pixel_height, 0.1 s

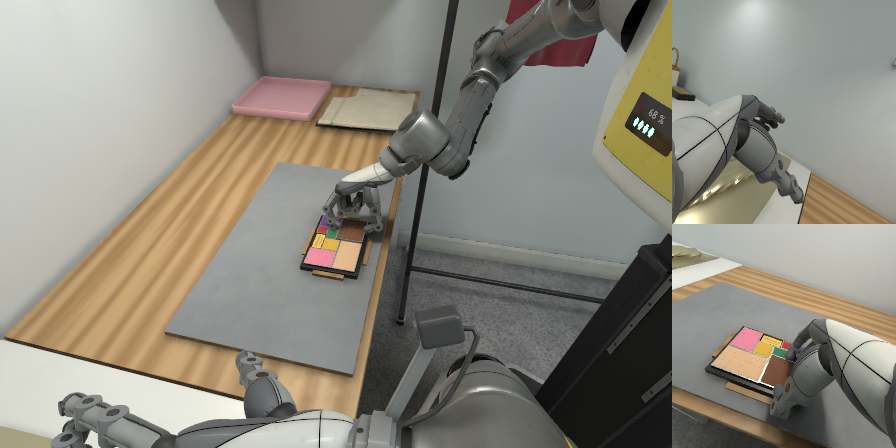R 27 522 578, -9 94 -34, -96 0 26, 29, tips 14 19 123, 16 81 124, 7 49 68, -11 47 60. L -125 278 136, -66 39 64, 75 34 57, 104, tips 9 10 133, 25 -112 135, 7 -113 135, -11 -113 131. Base. Camera 555, -1 66 75, 100 1 0

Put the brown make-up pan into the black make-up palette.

R351227039500500500501t500499501i500501500m500500500r500500500 L174383277500500500500 B500500500
